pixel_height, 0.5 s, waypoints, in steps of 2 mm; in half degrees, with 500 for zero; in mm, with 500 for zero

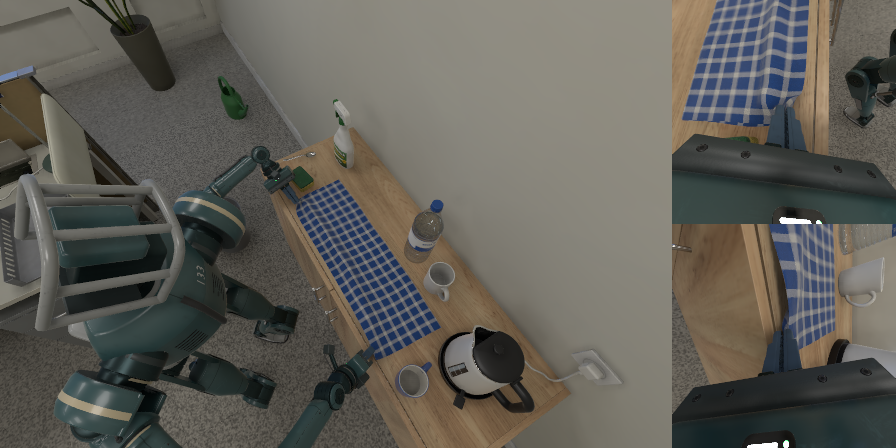R 66 1034 134, 54 63 56, 52 -77 37, 2. L -188 1034 677, 53 71 -47, -84 37 -39, 2. Camera 1855, -3 88 48, 100 3 0

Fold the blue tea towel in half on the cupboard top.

R368352408498499502503 L294199409500500499501
